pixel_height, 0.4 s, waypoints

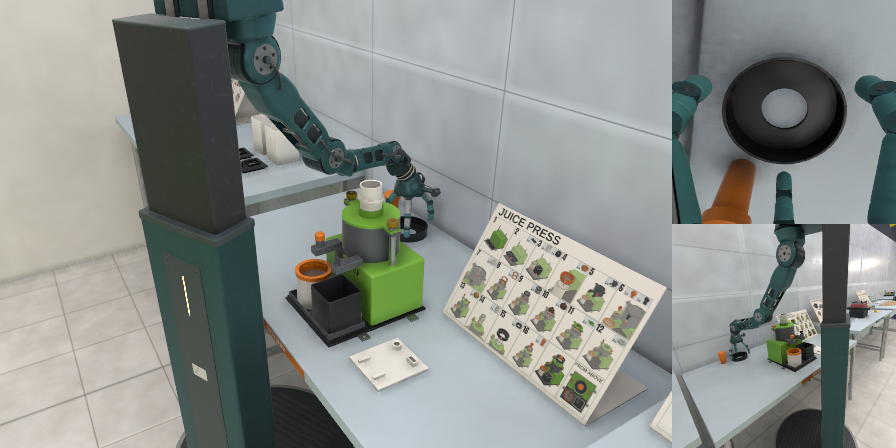R 203 817 1568, 0 100 0, -93 0 -36, 140, tips 0 -79 153, 67 39 153, -68 39 153. Base. Camera 860, -1 46 89, 100 2 0

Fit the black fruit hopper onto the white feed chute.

R407225022500500500501t500500500i500500500m500500500 B500500500
